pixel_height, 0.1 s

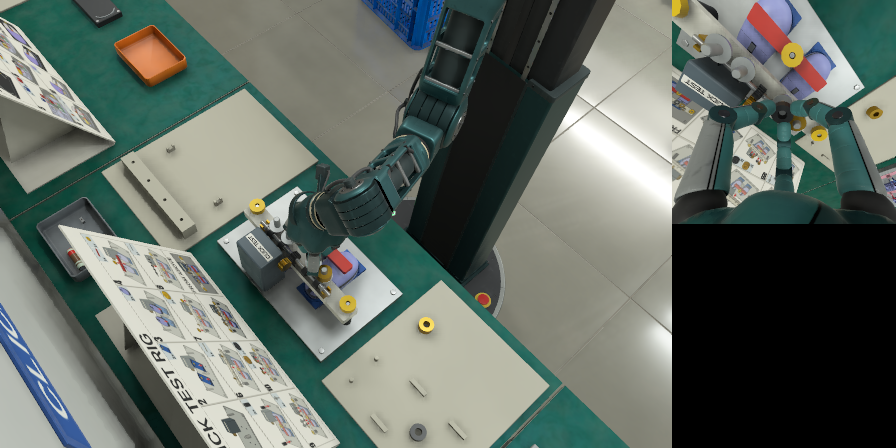R -7 920 478, -3 100 3, 82 4 -56, 21, tips 0 -20 152, 15 9 152, -17 10 152. Base. Camera 1051, 3 86 50, 100 -3 0

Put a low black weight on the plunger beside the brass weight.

R314253128500500500485t500509496i493492495m507492496 B500500500
